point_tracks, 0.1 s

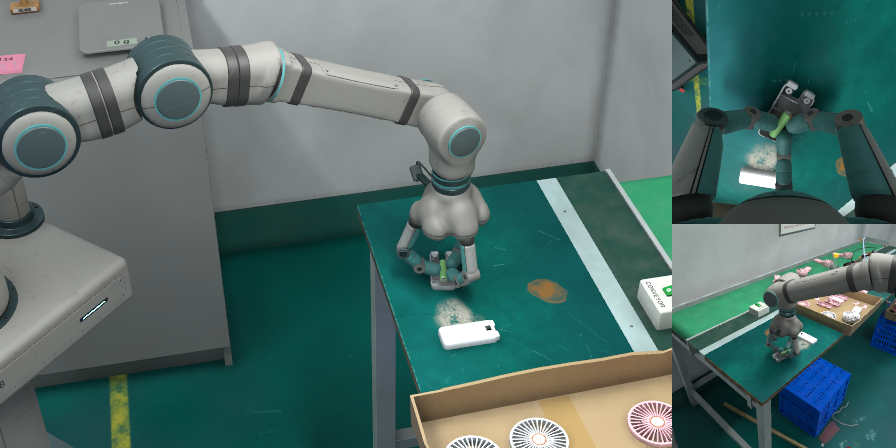R 181 82 1825, 3 79 62, 100 1 -6, 12, tips 0 -19 161, 12 7 160, -13 7 160. Camera 1201, -3 -79 -61
0: (448.5, 215.0, 1.751)
1: (436.2, 273.2, 1.826)
2: (456.1, 273.4, 1.824)
3: (0.000, -0.019, 0.161)
4: (0.012, 0.007, 0.160)
5: (-0.013, 0.007, 0.160)

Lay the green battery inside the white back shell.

0: (448.4, 215.0, 1.751)
1: (433.5, 273.2, 1.826)
2: (458.5, 273.5, 1.824)
3: (0.000, -0.024, 0.161)
4: (0.017, 0.009, 0.160)
5: (-0.018, 0.009, 0.160)
